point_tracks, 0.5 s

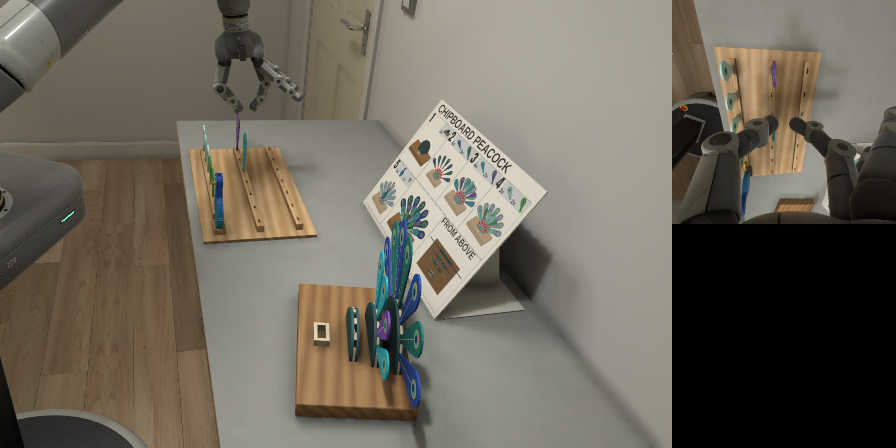R -217 -291 1401, 3 84 55, 96 -17 21, 14, tips 0 -20 176, 30 125 156, 0 18 178, -30 123 159. Base. Camera 694, 11 -84 -53
0: (238.8, 52.0, 1.335)
1: (237.6, 102.8, 1.397)
2: (251.7, 101.0, 1.404)
3: (0.000, -0.020, 0.176)
4: (0.030, 0.125, 0.156)
5: (0.000, 0.018, 0.178)
6: (-0.030, 0.123, 0.159)
base: (0.000, 0.000, 0.000)

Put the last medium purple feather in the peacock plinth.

0: (232.7, 53.5, 1.385)
1: (231.0, 102.1, 1.448)
2: (244.7, 100.6, 1.456)
3: (0.000, -0.019, 0.175)
4: (0.030, 0.125, 0.157)
5: (0.000, 0.017, 0.178)
6: (-0.030, 0.126, 0.156)
